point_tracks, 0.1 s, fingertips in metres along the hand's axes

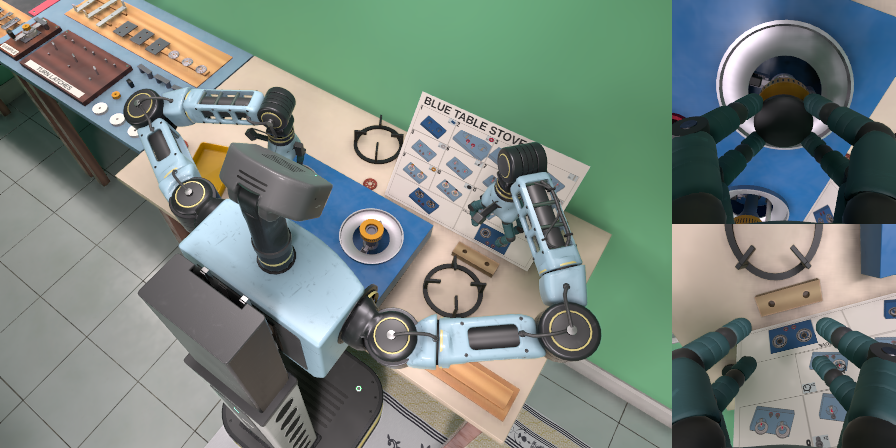R 342 6 1108, 3 53 85, -63 -65 43, 50, tips 19 -33 131, 19 33 131, -19 33 131, -19 -33 131. L -117 -124 1249, 3 52 85, 36 -80 48, 31, tips 19 23 131, 19 -24 131, -19 -24 131, -19 23 131. Base. Camera 1120, -3 -53 -85
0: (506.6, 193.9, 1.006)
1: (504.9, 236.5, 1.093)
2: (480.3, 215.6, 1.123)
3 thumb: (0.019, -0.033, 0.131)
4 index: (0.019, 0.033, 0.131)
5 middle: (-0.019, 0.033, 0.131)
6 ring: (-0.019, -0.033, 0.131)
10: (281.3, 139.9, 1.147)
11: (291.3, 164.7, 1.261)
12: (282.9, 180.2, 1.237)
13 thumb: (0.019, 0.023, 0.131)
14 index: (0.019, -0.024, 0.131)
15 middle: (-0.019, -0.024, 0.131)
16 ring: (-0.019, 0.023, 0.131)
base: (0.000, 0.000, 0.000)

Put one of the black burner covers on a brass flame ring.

0: (506.7, 193.9, 1.006)
1: (504.9, 236.4, 1.093)
2: (480.5, 215.6, 1.123)
10: (281.3, 140.5, 1.151)
11: (290.1, 167.4, 1.261)
12: (284.2, 178.3, 1.244)
13 thumb: (0.019, 0.012, 0.128)
14 index: (0.019, -0.008, 0.126)
15 middle: (-0.019, -0.007, 0.126)
16 ring: (-0.019, 0.008, 0.126)
